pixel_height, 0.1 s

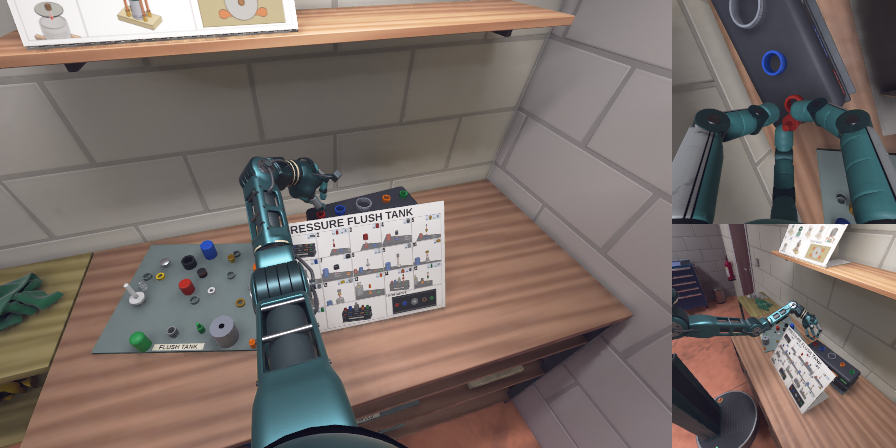R -46 538 640, 32 88 35, -58 47 -66, 14, tips 0 -14 151, 14 8 152, -14 8 152. Base. Camera 751, 0 70 71, 100 0 0

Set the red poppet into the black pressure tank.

R316205190500497501486t500500500i494496497m506496497 B500500500
